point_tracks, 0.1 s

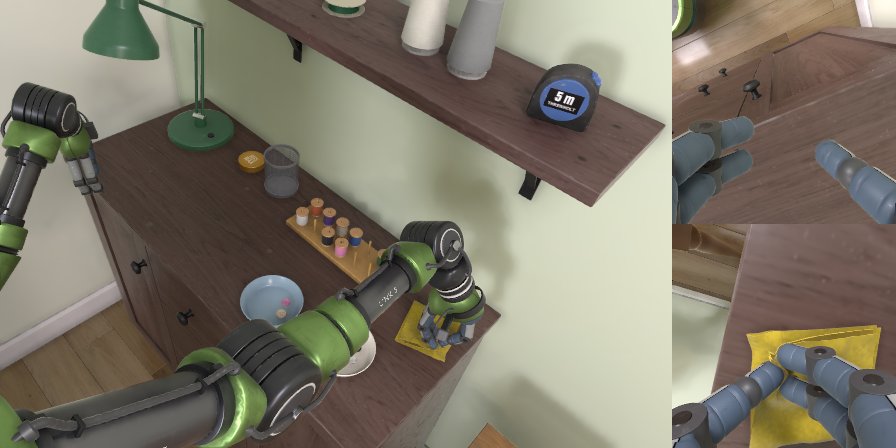R 187 208 921, -11 69 72, -92 -34 19, 0, tips 0 -9 146, 12 5 147, -12 4 147. L -498 -94 1039, -1 64 77, -28 -74 61, 39, tips 0 29 145, 12 -27 147, -12 -27 147. Camera 823, 8 -69 -72
0: (456.1, 299.4, 0.835)
1: (442.9, 339.6, 0.919)
2: (432.4, 335.3, 0.923)
3: (0.000, -0.009, 0.146)
4: (0.012, 0.005, 0.147)
5: (-0.012, 0.004, 0.147)
10: (70.3, 131.6, 0.948)
11: (93.0, 167.6, 1.058)
12: (92.7, 187.2, 1.021)
13: (0.000, 0.029, 0.145)
14: (0.012, -0.027, 0.147)
15: (-0.012, -0.027, 0.147)

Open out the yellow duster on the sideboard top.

0: (457.1, 296.9, 0.831)
1: (443.7, 337.5, 0.915)
2: (433.1, 333.3, 0.919)
3: (0.000, 0.002, 0.141)
4: (0.012, -0.003, 0.143)
5: (-0.012, -0.003, 0.143)
10: (70.0, 131.6, 0.947)
11: (92.7, 167.6, 1.058)
12: (92.4, 187.4, 1.021)
13: (0.000, 0.029, 0.146)
14: (0.012, -0.028, 0.147)
15: (-0.012, -0.028, 0.147)
